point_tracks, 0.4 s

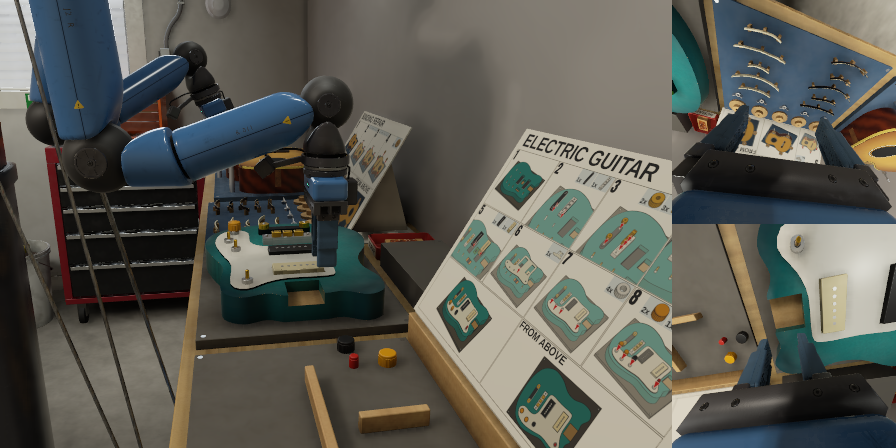R -18 44 835, -2 96 29, -20 -28 94, 38. L -251 -178 1318, 34 86 38, -33 -27 91, 94. Base. Camera 1260, 1 -96 -28
0: (324.2, 174.6, 0.801)
1: (326.3, 258.9, 0.808)
2: (319.6, 246.1, 0.862)
10: (208.7, 101.2, 1.273)
11: (226.5, 145.2, 1.370)
12: (234.0, 152.1, 1.266)
base: (0.000, 0.000, 0.000)

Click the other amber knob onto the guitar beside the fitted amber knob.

0: (366.6, 191.4, 0.725)
1: (368.8, 284.5, 0.731)
2: (358.5, 269.1, 0.785)
10: (208.8, 101.2, 1.273)
11: (226.6, 145.2, 1.370)
12: (234.1, 152.2, 1.266)
